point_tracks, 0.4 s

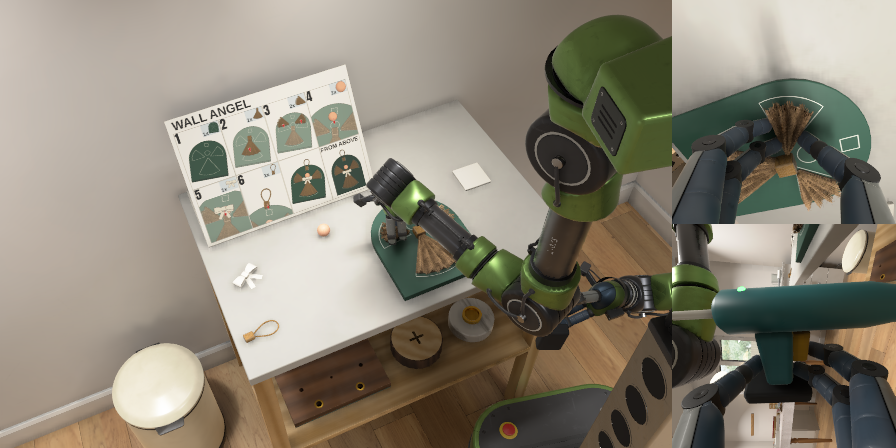R 428 182 1360, -94 31 -13, 4 49 87, 35, tips 0 -29 146, 12 31 147, -12 15 147. L 136 14 1524, 13 65 75, 3 -76 65, 21, tips 0 23 145, 12 -21 146, -12 -9 147. Base. Camera 1234, -5 -63 -77
0: (605.3, 295.6, 1.375)
1: (554.6, 309.8, 1.336)
2: (548.1, 320.3, 1.383)
3: (0.000, -0.029, 0.146)
4: (0.012, 0.031, 0.147)
5: (-0.012, 0.015, 0.147)
10: (393.0, 192.4, 1.434)
11: (396.1, 222.3, 1.537)
12: (396.7, 236.3, 1.511)
13: (0.000, 0.023, 0.145)
14: (0.012, -0.021, 0.146)
15: (-0.012, -0.009, 0.147)
base: (0.000, 0.000, 0.000)

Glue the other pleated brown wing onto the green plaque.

0: (605.4, 295.6, 1.375)
1: (553.8, 311.2, 1.342)
2: (549.0, 318.8, 1.377)
3: (0.000, -0.020, 0.144)
4: (0.012, 0.022, 0.145)
5: (-0.012, 0.004, 0.143)
10: (392.2, 193.6, 1.438)
11: (396.0, 226.4, 1.536)
12: (396.4, 235.1, 1.519)
13: (0.000, 0.017, 0.144)
14: (0.012, -0.018, 0.145)
15: (-0.012, -0.003, 0.145)
